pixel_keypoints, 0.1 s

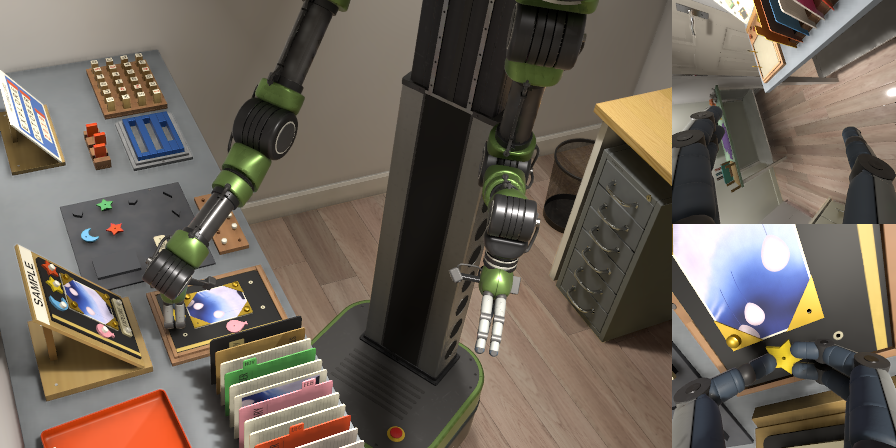R -337 192 1862, -8 67 74, 9 74 -67, 13, tips 0 -16 129, 12 15 130, -12 15 130. L 261 216 1559, -21 97 -11, 7 13 99, 126, tips 0 75 145, 12 -74 147, -12 -74 147. Base. Camera 1434, 8 -73 -68

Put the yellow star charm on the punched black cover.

R337582500341628498341640503t500503499i500499500m500497498 L658581500 B500500500
